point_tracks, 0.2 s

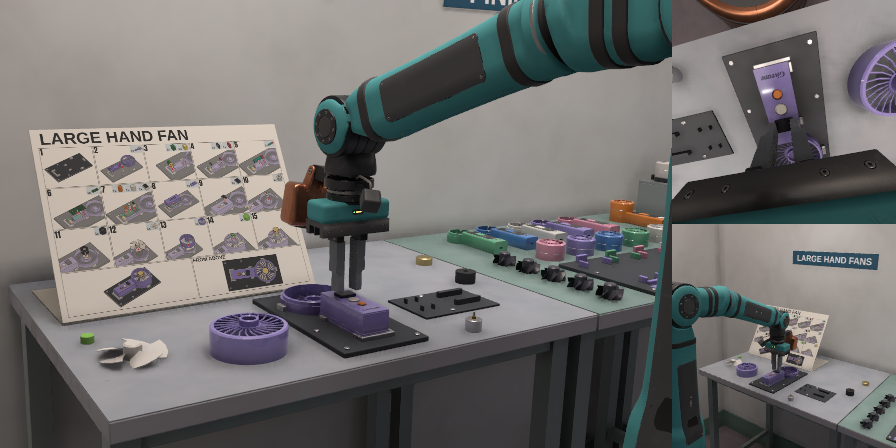R 15 83 1125, -2 98 20, -85 9 -52, 19. Camera 373, 2 -98 -20
0: (347.8, 198.5, 1.101)
1: (356.8, 279.2, 1.135)
2: (334.1, 282.5, 1.114)

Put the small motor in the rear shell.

0: (368.7, 192.2, 1.099)
1: (379.9, 272.8, 1.135)
2: (351.7, 276.9, 1.110)
